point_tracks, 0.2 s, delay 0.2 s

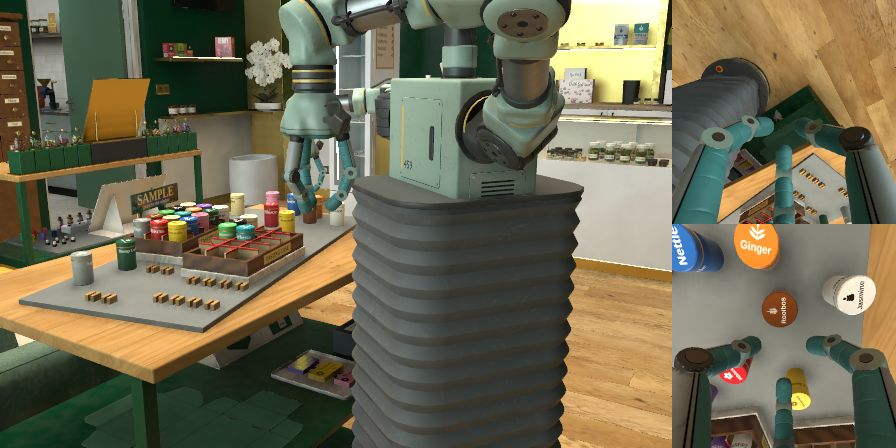R -97 -110 1926, 0 97 22, 48 20 -85, 51, tips 0 -34 146, 29 17 147, -29 17 146. L -28 -33 908, 1 97 23, -60 19 -77, 26, tips 0 21 147, 18 -10 147, -18 -11 147. Base. Camera 470, 0 -97 -23
0: (301.9, 145.5, 1.899)
1: (297.3, 184.2, 1.957)
2: (307.8, 187.7, 1.896)
3: (0.000, -0.034, 0.146)
4: (0.029, 0.017, 0.147)
5: (-0.029, 0.017, 0.146)
10: (313.8, 112.5, 0.880)
11: (304.6, 201.9, 0.890)
12: (325.1, 196.6, 0.926)
13: (0.000, 0.021, 0.147)
14: (0.018, -0.010, 0.147)
15: (-0.018, -0.011, 0.147)
base: (0.000, 0.000, 0.000)

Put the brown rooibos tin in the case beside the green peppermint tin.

0: (308.1, 151.5, 1.940)
1: (303.7, 189.1, 1.999)
2: (313.5, 192.9, 1.937)
4: (0.028, 0.017, 0.147)
10: (313.5, 112.6, 0.880)
11: (304.4, 202.0, 0.890)
12: (324.8, 196.6, 0.926)
15: (-0.018, -0.011, 0.146)
